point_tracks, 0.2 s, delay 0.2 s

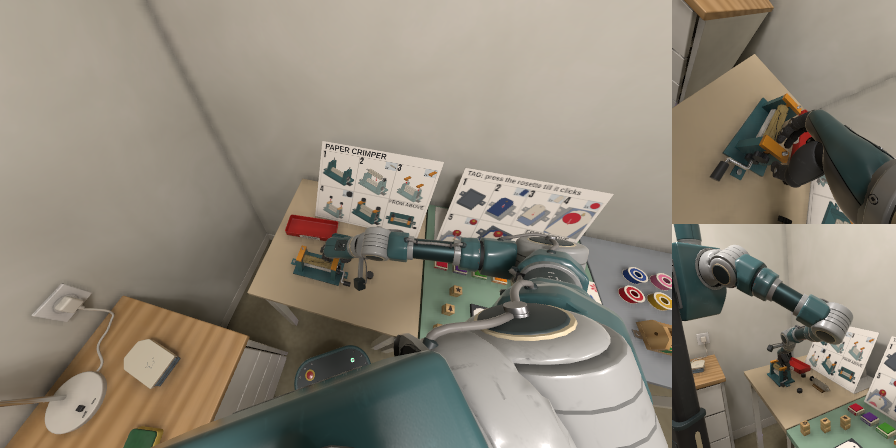R 2 115 742, 3 39 92, -97 -23 13, 28, tips 15 25 124, 24 68 125, 6 68 125, -10 40 66, -21 39 60. Base. Head -17 57. Camera 779, 0 -54 -84
0: (334.4, 247.4, 0.632)
1: (342.7, 259.5, 0.739)
2: (328.6, 255.9, 0.745)
3: (0.015, 0.025, 0.124)
4: (0.024, 0.068, 0.125)
5: (0.006, 0.068, 0.125)
6: (-0.010, 0.040, 0.066)
7: (-0.021, 0.039, 0.060)
base: (0.000, 0.000, 0.000)
head: (-0.294, 1.000)

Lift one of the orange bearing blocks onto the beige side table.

0: (334.4, 247.6, 0.633)
1: (340.8, 259.2, 0.741)
2: (330.3, 256.5, 0.746)
3: (0.015, 0.030, 0.124)
4: (0.024, 0.060, 0.125)
5: (0.006, 0.060, 0.125)
